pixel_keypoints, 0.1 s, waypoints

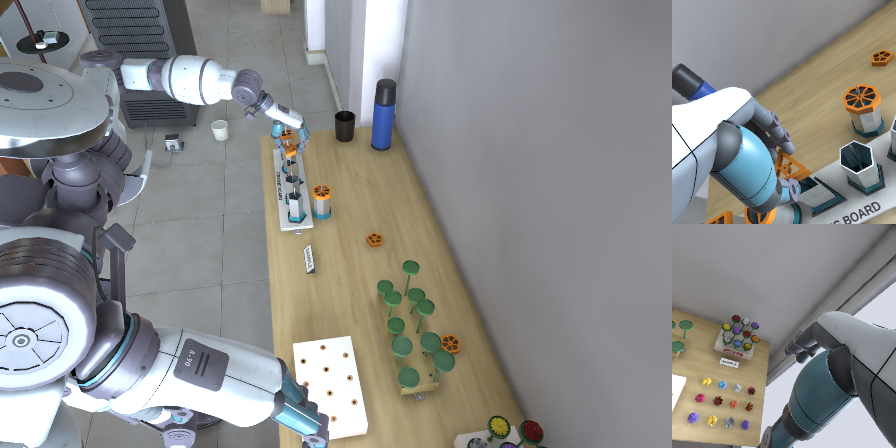R -95 207 472, -1 69 72, 99 9 -8, 119, tips 21 -14 152, 30 130 154, 6 130 155. L -152 -259 1512, 0 69 72, -99 10 -9, 31, tips 22 -30 153, 34 -82 155, 8 -81 155. Base. Camera 1931, 0 -69 -72

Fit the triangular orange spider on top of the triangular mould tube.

R390711499t500500500i500500500 L452339500449386500460384499t501492499i499505499m500504499 B500500500
